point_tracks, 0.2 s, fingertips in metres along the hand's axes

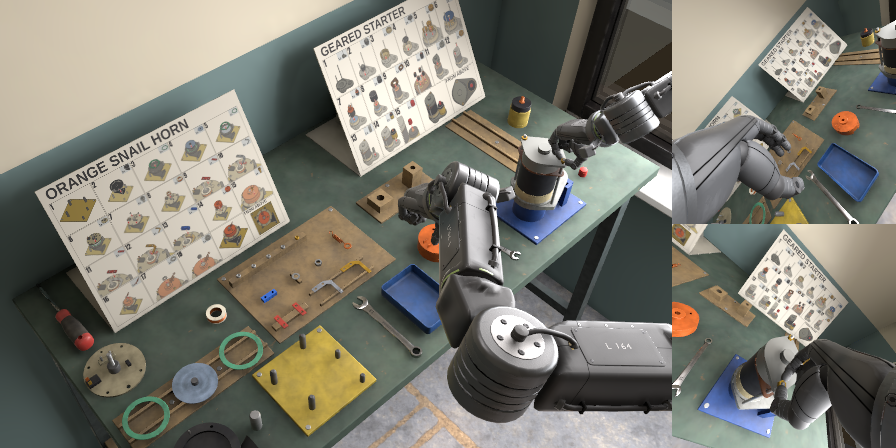R 437 -119 1422, 3 66 75, -51 -64 58, 2, tips 15 29 90, 15 50 92, 5 38 53, -8 35 48, -18 35 43. L 146 7 1193, 1 67 74, 44 66 -61, 37, tips 13 -14 105, 20 -64 105, 6 -64 106, -8 -34 55, -18 -32 50. Base. Camera 1164, -1 -67 -74
0: (576.5, 112.7, 1.332)
1: (566.8, 164.5, 1.415)
2: (558.9, 157.7, 1.428)
3 thumb: (0.015, 0.029, 0.090)
4 index: (0.015, 0.050, 0.092)
5 middle: (0.005, 0.038, 0.053)
6 ring: (-0.008, 0.035, 0.048)
7 little: (-0.018, 0.035, 0.043)
10: (432.2, 173.5, 1.104)
11: (434.9, 239.0, 1.176)
12: (416.9, 215.5, 1.210)
13 thumb: (0.013, -0.014, 0.105)
14 index: (0.020, -0.064, 0.105)
15 middle: (0.006, -0.064, 0.106)
16 ring: (-0.008, -0.034, 0.055)
17 little: (-0.018, -0.032, 0.050)
base: (0.000, 0.000, 0.000)

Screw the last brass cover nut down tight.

0: (575.9, 112.5, 1.333)
1: (569.3, 163.1, 1.418)
2: (555.9, 158.4, 1.428)
3 thumb: (0.015, 0.025, 0.090)
4 index: (0.015, 0.052, 0.092)
6 ring: (-0.008, 0.034, 0.047)
7 little: (-0.018, 0.034, 0.044)
10: (432.4, 173.1, 1.104)
11: (435.0, 238.7, 1.176)
12: (417.0, 215.2, 1.211)
13 thumb: (0.014, -0.015, 0.105)
17 little: (-0.018, -0.032, 0.049)
